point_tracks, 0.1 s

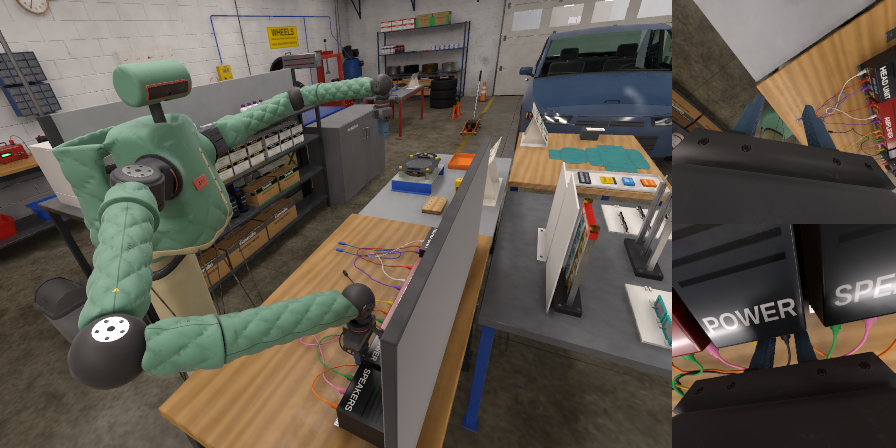R 73 372 900, 9 87 49, -48 47 -74, 26. L 216 -412 1470, 10 86 49, 27 45 -85, 54. Base. Camera 814, -10 -87 -49
0: (358.5, 325.1, 0.842)
1: (364.2, 349.3, 0.917)
2: (357.4, 361.9, 0.884)
10: (381.3, 105.8, 1.411)
11: (385.3, 134.9, 1.438)
12: (378.9, 131.4, 1.501)
base: (0.000, 0.000, 0.000)

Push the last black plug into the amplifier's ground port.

0: (355.7, 318.5, 0.830)
1: (362.0, 343.4, 0.905)
2: (355.0, 356.0, 0.872)
10: (377.5, 117.2, 1.387)
11: (381.7, 145.8, 1.424)
12: (375.1, 143.2, 1.468)
